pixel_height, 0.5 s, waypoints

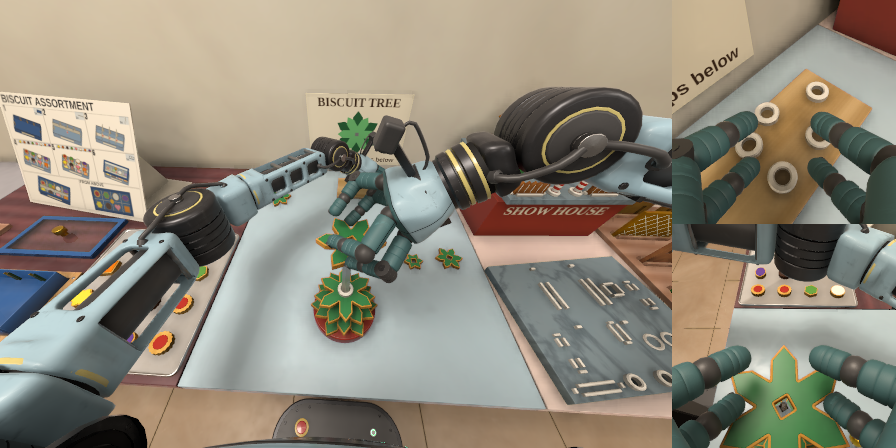R 2 218 183, -80 60 2, 2 0 100, 33, tips 19 -27 116, 19 23 115, -19 34 118, -19 -34 118. L 128 393 561, 64 60 48, 60 0 -80, 35, tips 19 26 131, 19 -25 131, -19 -25 131, -19 26 131. Base. Head 3 47. Camera 459, 0 73 68, 100 0 0

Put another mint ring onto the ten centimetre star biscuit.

R333245220500500496499t500500500i500500500m500487497r500513497 L376182037500499500501i500499500m500500500r500500500 B500500500 E501500
